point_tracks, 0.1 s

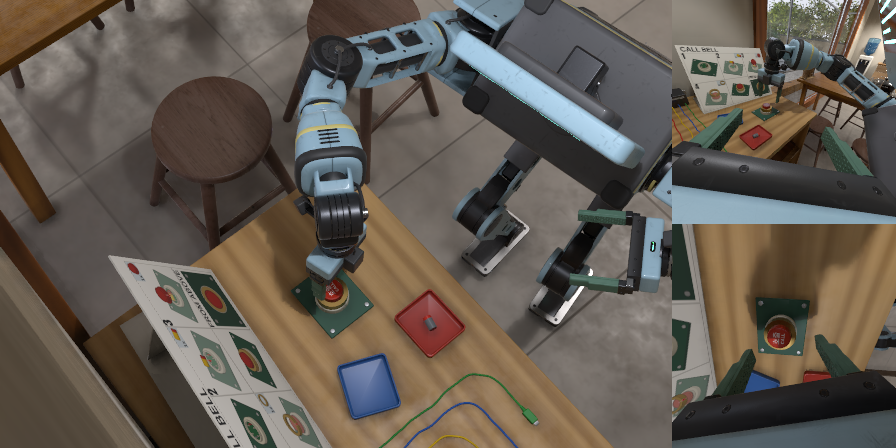R -2 86 1712, -3 47 88, 57 -72 40, 83. L 389 37 1559, -96 -10 27, 24 -83 51, 110. Base. Camera 2481, -1 -43 -90
0: (335.9, 240.8, 1.606)
1: (317.0, 294.5, 1.691)
2: (350.7, 250.8, 1.733)
10: (659.7, 254.9, 1.527)
11: (584.9, 212.5, 1.592)
12: (576.0, 281.5, 1.526)
base: (0.000, 0.000, 0.000)

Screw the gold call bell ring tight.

0: (347.4, 217.0, 1.603)
1: (324.9, 277.7, 1.674)
2: (355.5, 236.4, 1.728)
10: (659.6, 254.5, 1.527)
11: (584.7, 212.2, 1.592)
12: (575.9, 281.2, 1.526)
